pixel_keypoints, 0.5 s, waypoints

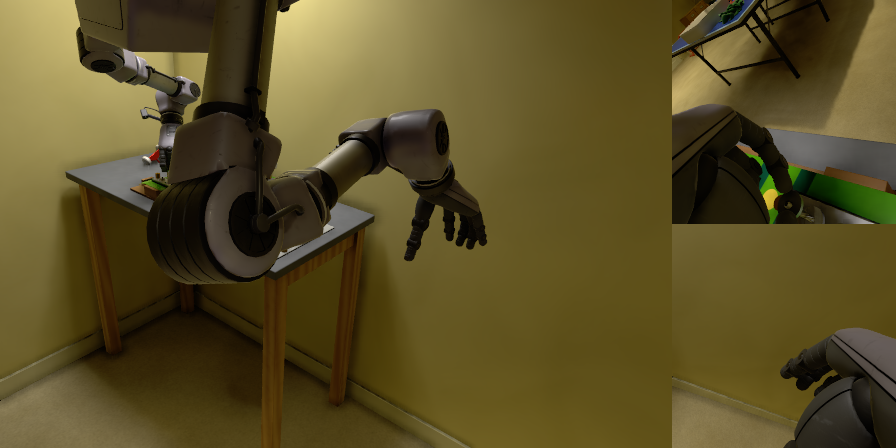R 163 35 762, -8 90 43, 77 -21 60, 96, tips 15 -12 123, 26 105 124, 5 106 125, -16 106 122, -40 102 103. L -505 -160 1374, -9 90 43, -25 -44 86, 7, tips 15 -29 108, 22 -58 110, 5 -44 64, -12 -42 57, -28 -40 52. Base. Camera 1348, 8 -90 -43

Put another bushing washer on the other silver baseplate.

L330366503333422500332425506t501495498i500504498m500500500r500500500l500500500 B500500500
